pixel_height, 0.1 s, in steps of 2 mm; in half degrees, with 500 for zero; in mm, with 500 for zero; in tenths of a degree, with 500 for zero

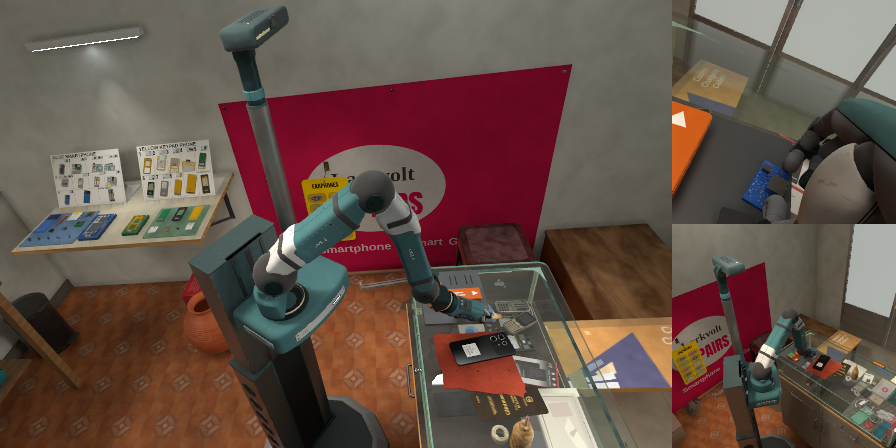R 274 1032 808, 16 95 27, 95 -7 -31, 14, tips 17 26 106, 18 67 108, 6 43 74. Base. Camera 2043, -8 61 79, 99 13 0

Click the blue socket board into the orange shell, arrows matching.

R471318506495495501499t500501500i500501500m500500500 B500500500
